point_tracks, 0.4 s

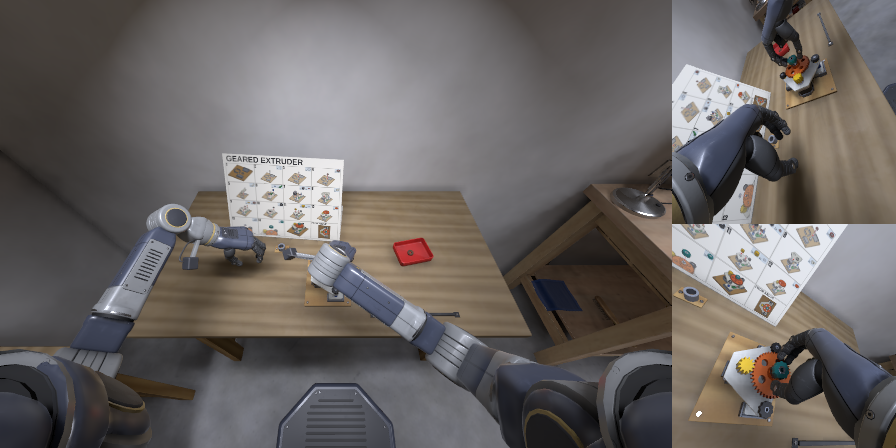R -3 128 712, 0 64 77, 23 -75 63, 34, tips 15 22 124, 24 72 125, 6 72 125, -10 41 58, -22 41 52. L -258 106 699, 0 64 77, -94 27 -23, 39, tips 15 -20 124, 24 -74 125, 6 -73 125, -10 -40 66, -22 -39 60. Base. Head 0 50. Camera 732, 0 -64 -77
0: (333.8, 242.5, 0.620)
1: (331.8, 273.4, 0.695)
2: (336.0, 258.0, 0.729)
3: (0.015, 0.022, 0.124)
4: (0.024, 0.072, 0.125)
5: (0.006, 0.072, 0.125)
6: (-0.010, 0.041, 0.058)
7: (-0.022, 0.041, 0.052)
10: (234.7, 234.6, 0.606)
11: (237.6, 262.0, 0.692)
12: (257.8, 256.0, 0.705)
13: (0.015, -0.020, 0.124)
14: (0.024, -0.074, 0.125)
15: (0.006, -0.073, 0.125)
16: (-0.010, -0.040, 0.066)
17: (-0.022, -0.039, 0.060)
base: (0.000, 0.000, 0.000)
head: (0.000, 0.873)

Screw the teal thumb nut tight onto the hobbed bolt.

0: (334.1, 242.0, 0.619)
1: (339.2, 272.2, 0.696)
2: (329.3, 258.5, 0.726)
3: (0.015, 0.021, 0.124)
6: (-0.010, 0.040, 0.063)
7: (-0.021, 0.039, 0.059)
10: (234.7, 234.6, 0.607)
11: (237.6, 262.0, 0.692)
12: (257.8, 256.0, 0.706)
17: (-0.021, -0.039, 0.059)
